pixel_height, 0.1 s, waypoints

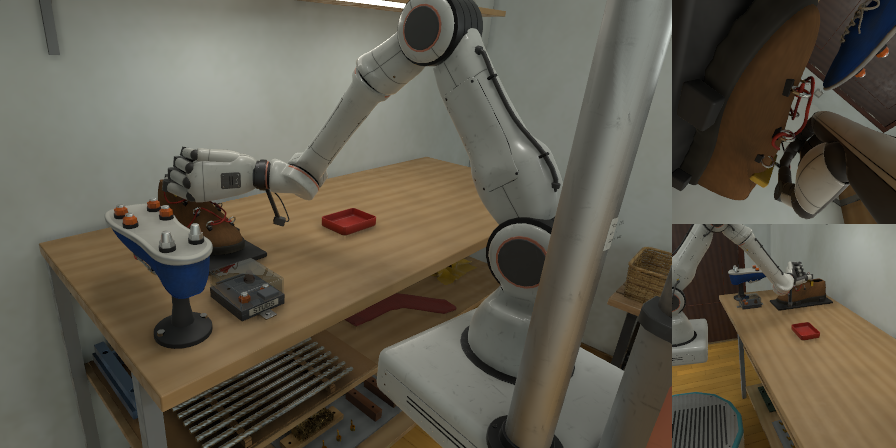R -343 293 986, -80 -1 60, -60 0 -80, 0, tips 22 56 155, 26 75 158, 9 64 89, -14 60 79, -31 60 72. Base. Camera 445, 2 37 93, 100 -4 0

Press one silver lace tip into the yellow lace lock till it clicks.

R176175147500500499500t505512494i503487492m500499501r500500500l501499501 B500500500
